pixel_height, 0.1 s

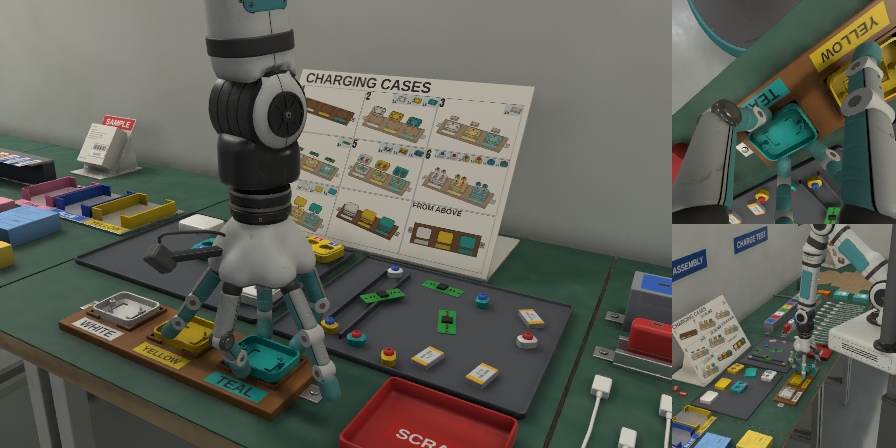R -71 338 533, -1 100 0, 51 0 86, 56, tips 0 -36 146, 102 -33 138, 21 29 146, -21 29 147, -102 -33 138. Base. Camera 370, 1 35 94, 100 -2 0

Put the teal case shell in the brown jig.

R263347032500500500501t500499500i500499500m500501500r500501500l500500500 B500500500
